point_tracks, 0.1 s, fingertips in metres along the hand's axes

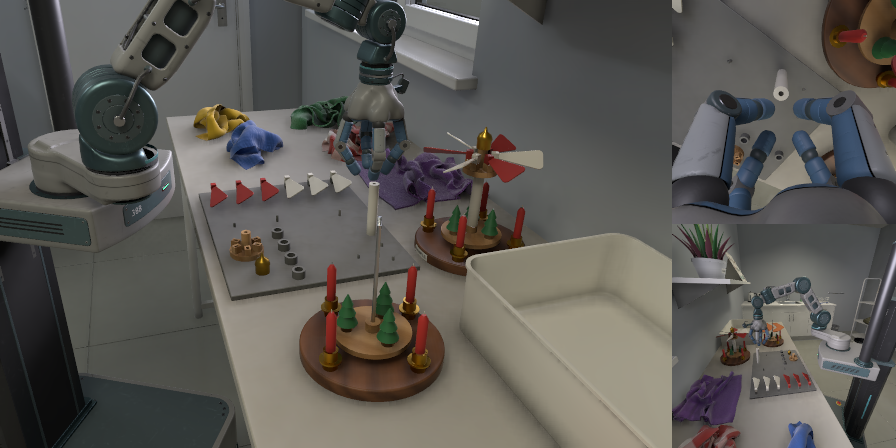R 65 -109 1098, -3 89 45, 15 45 -88, 36, tips 0 -27 157, 27 0 158, 0 27 157, -27 0 158. Base. Camera 563, 3 -89 -45
0: (373.3, 102.1, 1.043)
1: (366.7, 159.7, 1.122)
2: (372.6, 170.5, 1.073)
3 thumb: (0.000, -0.027, 0.157)
4 index: (0.027, 0.000, 0.158)
5 middle: (0.000, 0.027, 0.157)
6 ring: (-0.027, 0.000, 0.158)
base: (0.000, 0.000, 0.000)

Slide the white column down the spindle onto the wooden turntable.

0: (378.0, 106.3, 1.068)
1: (370.7, 162.5, 1.146)
2: (377.7, 173.1, 1.097)
3 thumb: (0.000, -0.027, 0.158)
5 middle: (0.000, 0.028, 0.158)
